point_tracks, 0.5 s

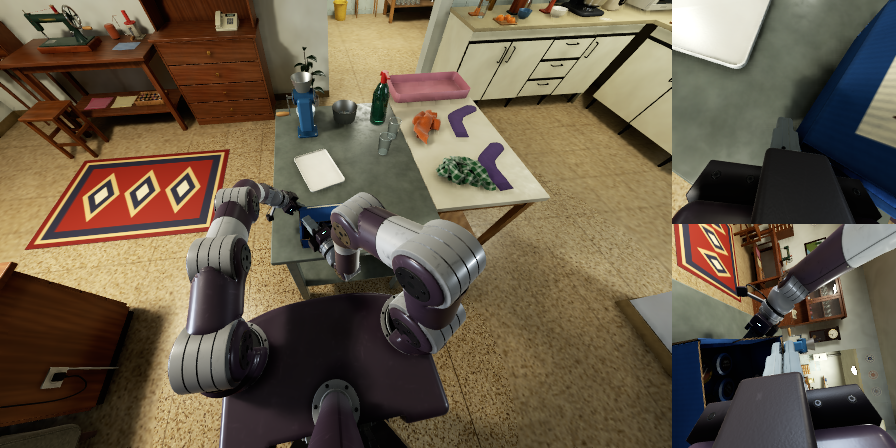R -100 -10 778, -60 -62 51, -3 -62 -79, 6. L -153 -73 1004, 48 16 86, 53 72 -44, 0. Base. Camera 857, 0 -53 -85
0: (326.3, 243.1, 0.717)
1: (306.8, 222.4, 0.789)
2: (305.9, 217.7, 0.768)
10: (282.5, 200.0, 0.901)
11: (301.9, 208.3, 1.000)
12: (299.8, 205.2, 1.009)
base: (0.000, 0.000, 0.000)

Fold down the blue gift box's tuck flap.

0: (326.6, 250.0, 0.780)
1: (307.2, 223.7, 0.812)
2: (306.7, 222.3, 0.793)
10: (282.6, 200.0, 0.901)
11: (302.2, 208.6, 0.999)
12: (299.8, 205.1, 1.009)
